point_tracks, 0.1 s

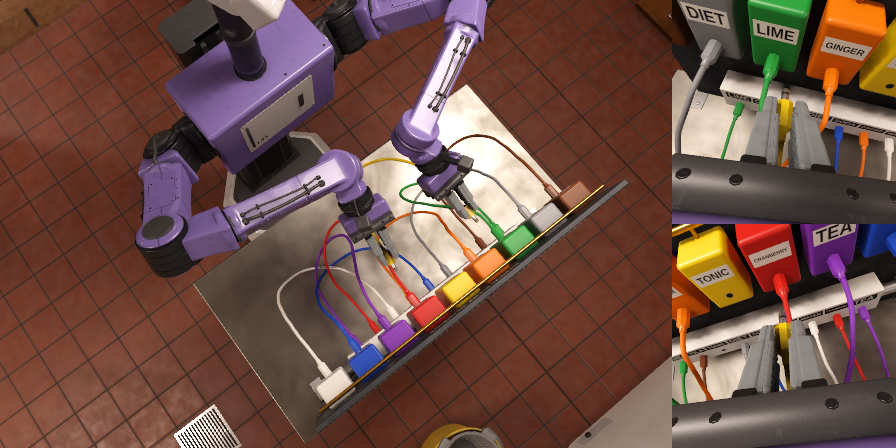R 105 63 1042, 47 78 42, -85 52 -2, 15. L 275 -32 1073, 59 68 43, -72 68 -9, 15. Base. Camera 1345, -1 -21 -98
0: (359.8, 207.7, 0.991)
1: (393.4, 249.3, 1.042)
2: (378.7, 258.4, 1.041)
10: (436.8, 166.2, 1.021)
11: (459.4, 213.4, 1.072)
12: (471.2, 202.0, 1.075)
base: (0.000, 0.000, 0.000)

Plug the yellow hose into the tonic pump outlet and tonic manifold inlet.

0: (378.1, 212.1, 0.995)
1: (411.3, 252.0, 1.047)
2: (403.5, 258.1, 1.046)
10: (438.6, 179.1, 1.055)
11: (459.3, 224.7, 1.105)
12: (466.5, 219.0, 1.106)
